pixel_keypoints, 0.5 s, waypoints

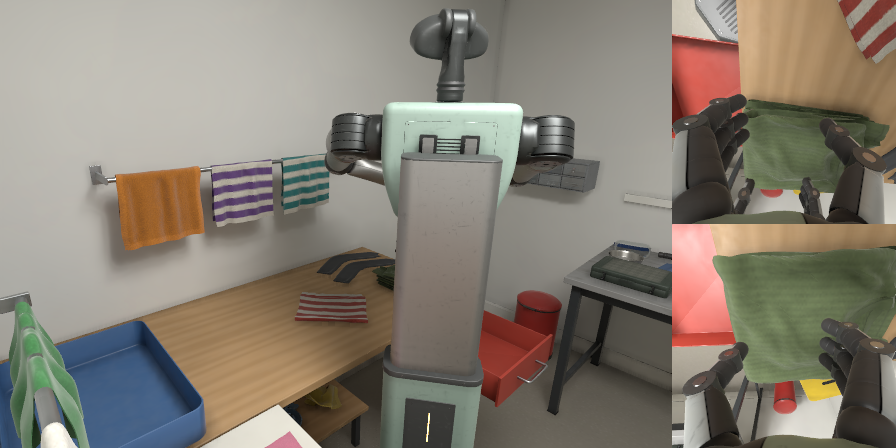R 391 136 1620, -2 95 32, -69 -25 68, 84, tips 0 -52 145, 23 50 147, 0 50 147, -23 50 147. L 283 158 1521, 2 96 27, -69 -18 70, 84, tips 0 52 145, 23 -50 147, 0 -50 147, -23 -50 147. Base. Camera 1550, 1 -95 -30

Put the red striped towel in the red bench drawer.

R599507500608556497584542502t500500500i500500500m500500500r500500500 L575515500562555503586567497t500500500i500500500m500500500r500500500 B500499592
